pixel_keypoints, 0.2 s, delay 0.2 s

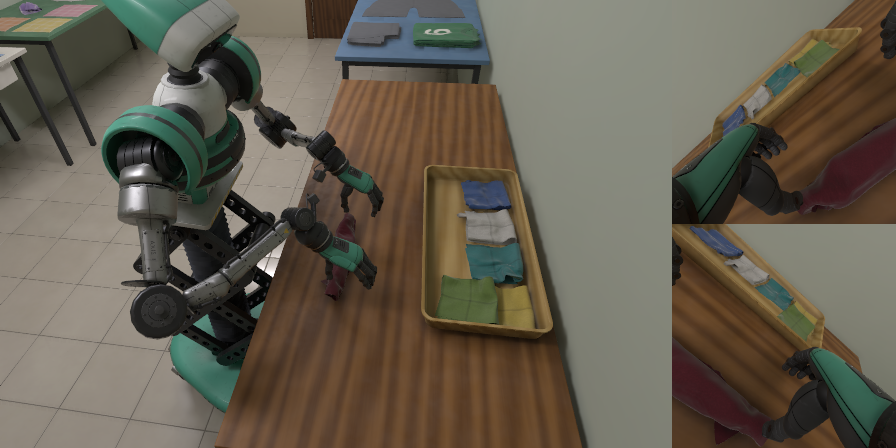R 32 127 1102, 5 75 66, 99 3 -10, 78, tips 15 0 125, 21 94 126, 4 93 125, -12 95 121, -28 97 106. L 69 -39 1289, 5 75 66, -97 -11 20, 63, tips 15 -8 124, 21 -85 125, 4 -86 125, -13 -86 122, -27 -88 109. Base. Camera 1680, -3 -75 -66

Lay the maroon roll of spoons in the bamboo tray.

R498525509483577508518579509t500506500i500494500m500493500r500492500l500492503 L513431502502481502527485503t500498500i499501500m500501500r500501500l500500500 B500500500
